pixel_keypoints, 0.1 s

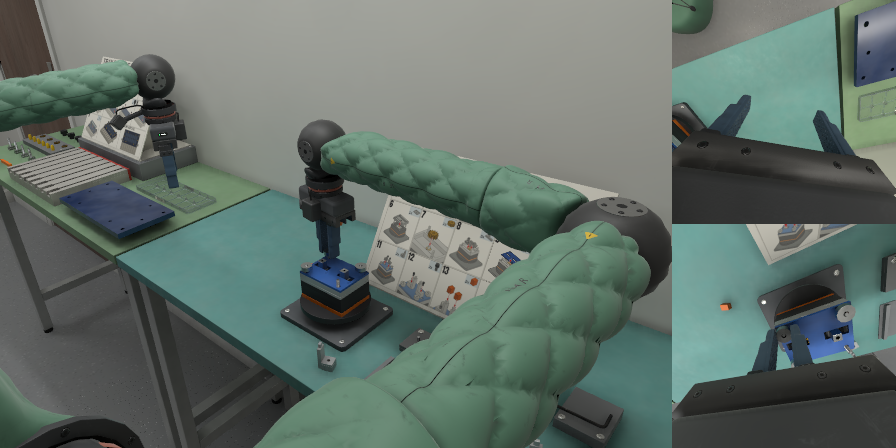R -13 47 1032, 5 89 46, 63 33 -70, 19. L -356 -108 1169, 5 89 46, -29 -43 86, 88. Camera 1487, -5 -89 -46

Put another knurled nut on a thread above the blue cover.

R489450501492531496494538506 L326344500
